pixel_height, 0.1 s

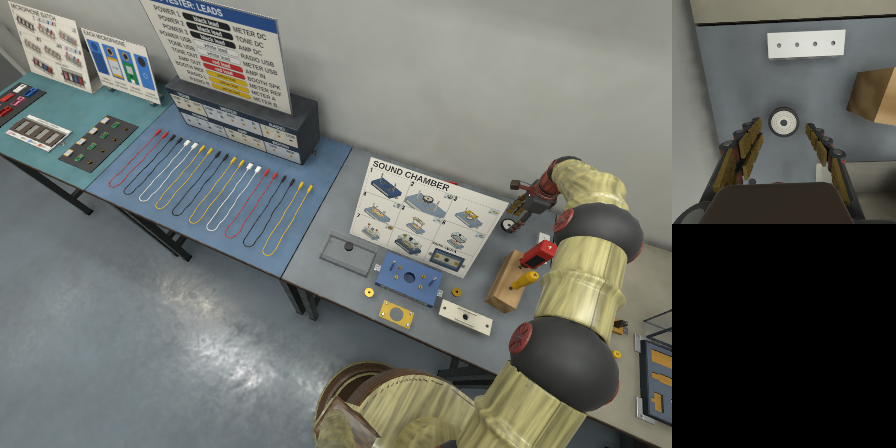R 625 927 513, 0 100 1, -40 0 -92, 70. Base. Camera 987, 0 88 47, 100 0 0

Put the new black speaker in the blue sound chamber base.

R514220060500500499500 B500500500
